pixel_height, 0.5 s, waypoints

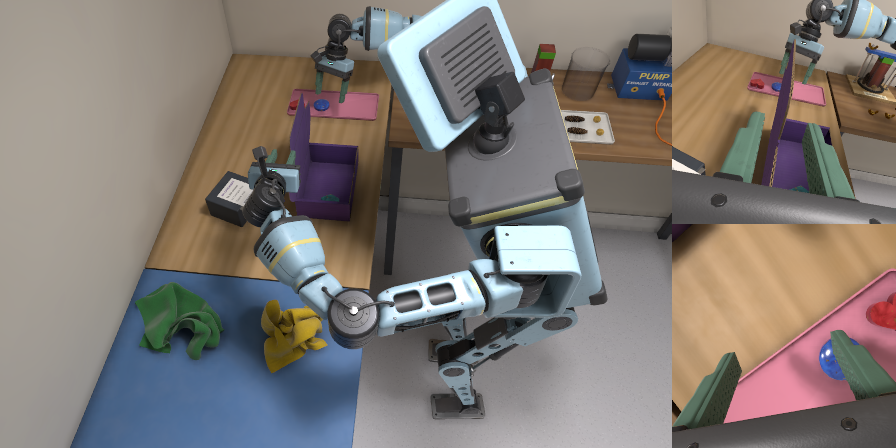R -56 1109 1379, -17 94 -29, -85 1 53, 78. L -158 925 926, 12 26 96, 99 1 -12, 34. Base. Camera 1207, -3 79 61, 100 3 0

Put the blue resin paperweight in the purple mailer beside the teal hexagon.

R321087077505530498500 L282155283 B500500500
